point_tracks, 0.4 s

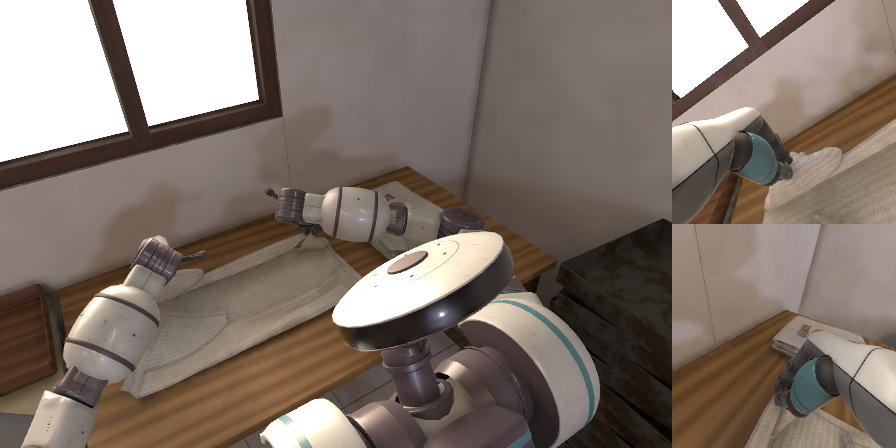R -80 13 1493, -16 58 80, 73 -48 49, 0, tips 21 44 154, 31 61 154, 6 61 154. L -454 129 1253, -13 62 77, 51 71 -48, 0, tips 22 -49 154, 30 -65 156, 8 -61 155. Base. Camera 962, -3 -81 -58
0: (314.1, 203.7, 1.397)
1: (307.1, 228.7, 1.488)
2: (311.8, 225.6, 1.498)
3: (0.021, 0.044, 0.154)
4: (0.031, 0.061, 0.154)
5: (0.006, 0.061, 0.154)
10: (156.0, 245.4, 1.160)
11: (164.5, 274.8, 1.248)
12: (162.0, 269.0, 1.257)
13: (0.022, -0.049, 0.154)
14: (0.030, -0.065, 0.156)
15: (0.008, -0.061, 0.155)
base: (0.000, 0.000, 0.000)

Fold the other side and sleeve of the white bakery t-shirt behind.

0: (319.5, 210.7, 1.381)
1: (310.6, 233.6, 1.475)
2: (315.3, 230.3, 1.485)
3: (0.025, 0.079, 0.139)
4: (0.028, 0.039, 0.144)
5: (0.007, 0.053, 0.148)
10: (162.1, 261.2, 1.128)
11: (170.2, 288.2, 1.220)
12: (167.8, 281.7, 1.229)
13: (0.026, -0.086, 0.138)
14: (0.029, -0.040, 0.144)
15: (0.007, -0.050, 0.148)
